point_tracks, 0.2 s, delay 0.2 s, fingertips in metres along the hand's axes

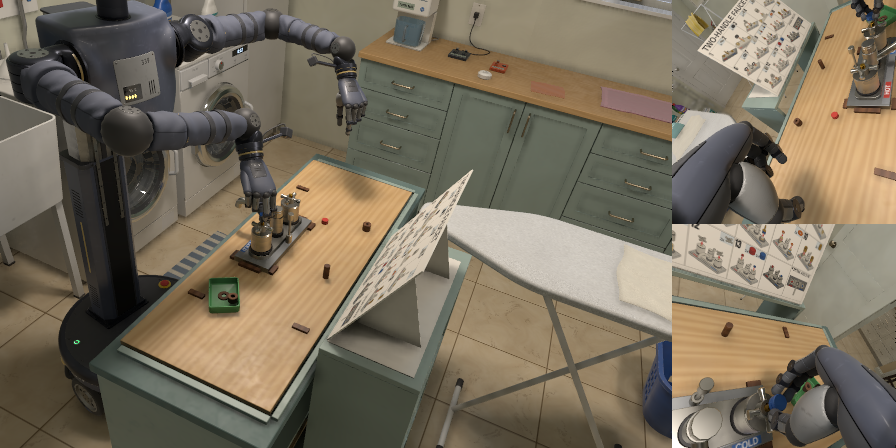R -179 -24 1329, -13 80 58, 45 57 -69, 14, tips 15 30 124, 24 59 125, 6 59 125, -10 41 58, -22 41 53. L 24 -291 1611, -13 80 58, -39 -58 72, 27, tips 15 -17 125, 15 -76 126, 6 -43 74, -10 -40 66, -22 -39 59. Base. Camera 1774, 12 -80 -58
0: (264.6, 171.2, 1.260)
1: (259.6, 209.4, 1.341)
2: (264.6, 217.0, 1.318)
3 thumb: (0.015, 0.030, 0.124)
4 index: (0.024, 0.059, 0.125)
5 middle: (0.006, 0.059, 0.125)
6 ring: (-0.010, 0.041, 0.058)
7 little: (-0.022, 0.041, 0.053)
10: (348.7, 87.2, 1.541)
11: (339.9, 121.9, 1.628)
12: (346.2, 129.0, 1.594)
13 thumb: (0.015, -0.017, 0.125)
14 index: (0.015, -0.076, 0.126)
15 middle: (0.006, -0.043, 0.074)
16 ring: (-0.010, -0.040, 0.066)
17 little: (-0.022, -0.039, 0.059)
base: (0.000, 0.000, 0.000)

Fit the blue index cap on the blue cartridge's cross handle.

0: (264.6, 172.2, 1.262)
1: (260.6, 211.8, 1.339)
2: (263.6, 216.3, 1.325)
3 thumb: (0.016, 0.036, 0.122)
4 index: (0.024, 0.056, 0.124)
5 middle: (0.006, 0.057, 0.123)
6 ring: (-0.011, 0.042, 0.058)
7 little: (-0.021, 0.041, 0.053)
10: (348.7, 87.2, 1.541)
11: (339.9, 121.9, 1.628)
12: (346.3, 129.0, 1.594)
13 thumb: (0.015, -0.018, 0.125)
15 middle: (0.006, -0.043, 0.073)
17 little: (-0.021, -0.039, 0.060)
